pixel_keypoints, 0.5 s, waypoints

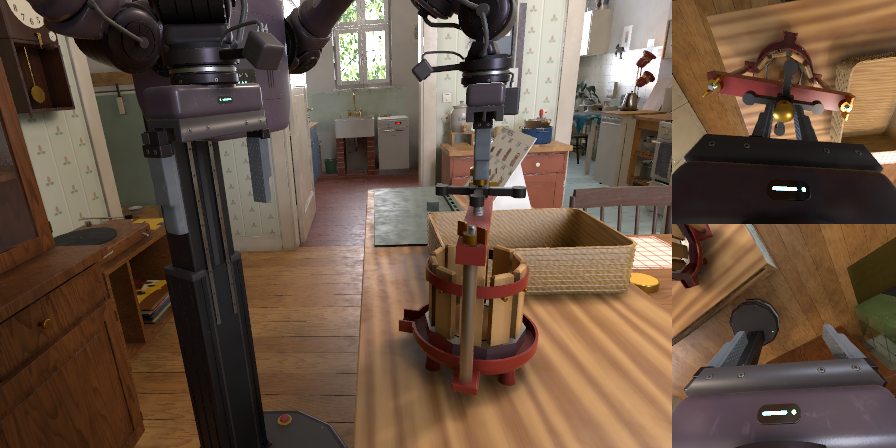R -120 -20 440, 6 95 31, -53 29 -79, 110. L 216 -82 616, 6 95 31, 30 -31 90, 28. Base. Camera 447, -6 -95 -31

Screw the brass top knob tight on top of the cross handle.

R370293500428449500336496499 L647292501645412508640424496 B500500500
